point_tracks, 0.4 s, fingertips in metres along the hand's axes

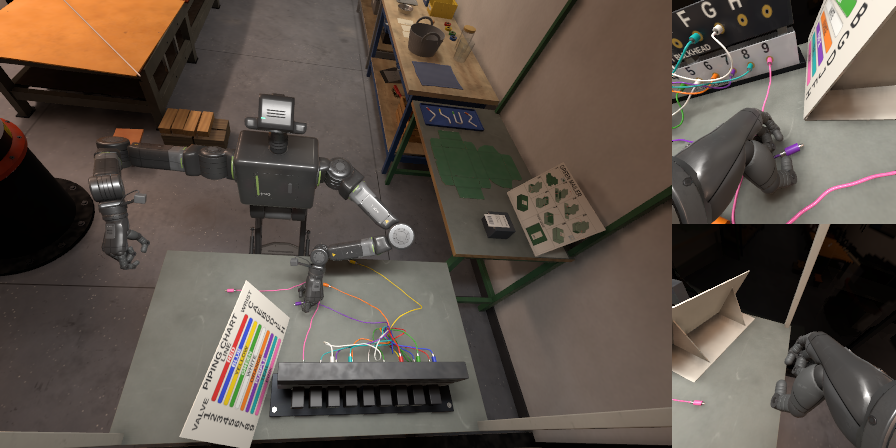R -578 102 919, 21 60 77, -15 80 -58, 15, tips 17 26 106, 17 68 108, 7 43 74, -10 40 66, -22 39 60. L -139 310 1222, -48 57 67, -25 -82 52, 15, tips 17 -26 106, 17 -68 108, 7 -44 74, -10 -40 66, -21 -39 60. Base. Camera 2057, 15 -56 -81
0: (110.2, 234.3, 0.827)
1: (144.3, 252.4, 0.929)
2: (138.4, 262.3, 0.909)
3 thumb: (0.017, 0.026, 0.106)
4 index: (0.017, 0.068, 0.108)
5 middle: (0.007, 0.043, 0.074)
6 ring: (-0.010, 0.040, 0.066)
7 little: (-0.022, 0.039, 0.060)
10: (313.1, 288.1, 1.142)
11: (299.1, 297.0, 1.231)
12: (300.7, 305.2, 1.213)
13 thumb: (0.017, -0.026, 0.106)
14 index: (0.017, -0.068, 0.108)
15 middle: (0.007, -0.044, 0.074)
16 ring: (-0.010, -0.040, 0.066)
17 little: (-0.021, -0.039, 0.060)
base: (0.000, 0.000, 0.000)

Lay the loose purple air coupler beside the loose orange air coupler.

0: (110.4, 234.2, 0.827)
1: (144.4, 252.3, 0.930)
2: (138.5, 262.3, 0.909)
4 index: (0.017, 0.069, 0.108)
5 middle: (0.007, 0.044, 0.073)
6 ring: (-0.010, 0.041, 0.066)
7 little: (-0.021, 0.039, 0.060)
10: (311.9, 290.0, 1.157)
11: (298.0, 298.5, 1.245)
12: (299.5, 306.7, 1.227)
14 index: (0.017, -0.069, 0.108)
15 middle: (0.007, -0.044, 0.073)
16 ring: (-0.010, -0.040, 0.065)
